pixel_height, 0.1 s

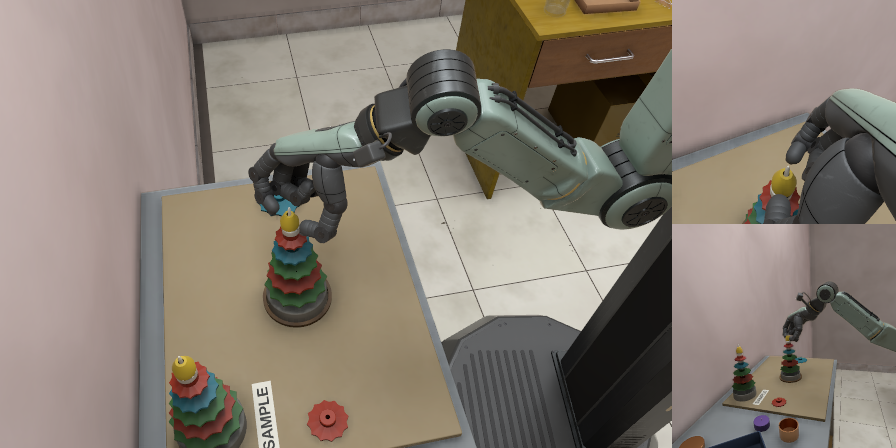R -58 592 464, -28 89 -35, -78 0 62, 22, tips 22 28 129, 23 85 131, 8 52 87, -13 49 78. Camera 782, 0 79 62, 100 0 0

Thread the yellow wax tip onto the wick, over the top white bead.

R305209196500500500503t500497500i499504500m500500501r500499502
